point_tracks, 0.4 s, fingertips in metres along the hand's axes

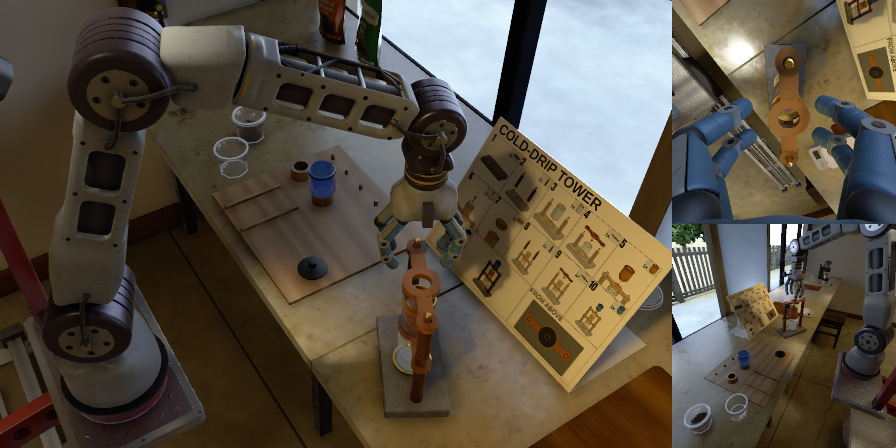R 125 41 1089, 1 70 71, 100 -3 2, 61, tips 18 -38 146, 18 38 147, -18 38 146, -18 -38 146. Base. Camera 1089, 0 -70 -71
0: (423.2, 191.9, 1.003)
1: (390.7, 250.7, 1.088)
2: (443.7, 248.9, 1.090)
3 thumb: (0.018, -0.038, 0.146)
4 index: (0.018, 0.038, 0.147)
5 middle: (-0.018, 0.038, 0.146)
6 ring: (-0.018, -0.038, 0.146)
base: (0.000, 0.000, 0.000)

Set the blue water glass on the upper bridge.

0: (395.0, 148.2, 1.065)
1: (366.1, 207.0, 1.150)
2: (416.3, 205.4, 1.151)
3 thumb: (0.019, -0.039, 0.146)
